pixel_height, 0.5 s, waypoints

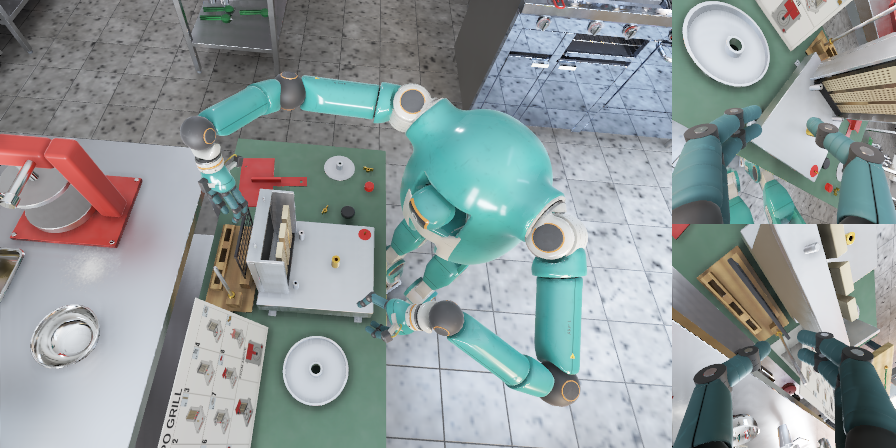R -225 844 488, 15 95 -27, 81 -27 -51, 29, tips 0 -24 145, 12 23 146, -12 23 147. L 133 952 253, -60 77 21, -46 -55 70, 50, tips 0 34 146, 12 -33 147, -12 -33 147. Base. Camera 1174, 5 88 48, 100 -5 0

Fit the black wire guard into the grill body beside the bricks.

R236220250493443504499t500500500i500500500m500500500 L367315223500500500501t500500500i500499500m500499500 B500500500
